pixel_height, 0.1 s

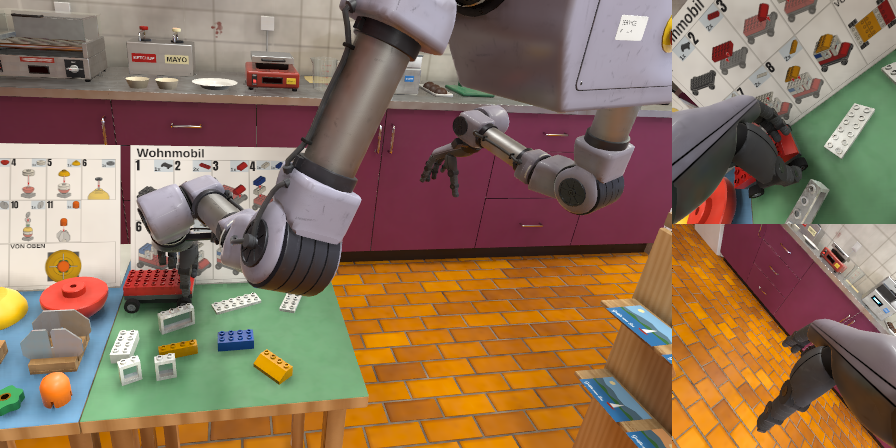R 312 448 1224, 0 100 0, -52 0 86, 96, tips 15 -12 123, 26 105 124, 5 106 125, -16 106 122, -40 102 103. L -253 532 816, -1 100 0, 16 1 -99, 48, tips 15 -15 125, 23 -79 125, 5 -77 124, -11 -40 66, -27 -38 60. Base. Camera 597, 3 43 90, 100 -7 0

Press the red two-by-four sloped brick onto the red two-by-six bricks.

R440184148500500500500 L188282060498500499505t500500500i500500500m500489506r500500500l500500500 B500500500
